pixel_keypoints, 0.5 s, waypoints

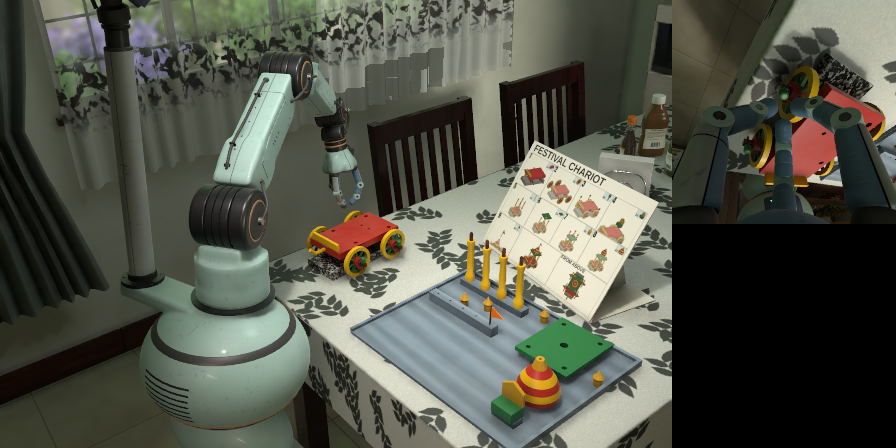R 28 -63 1935, 18 93 32, 62 15 -77, 15, tips 0 -16 146, 13 8 147, -14 7 147. Base. Camera 961, -6 -88 -47

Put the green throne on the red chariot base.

R503405493503465501520470485t500478500i519510500m481511500
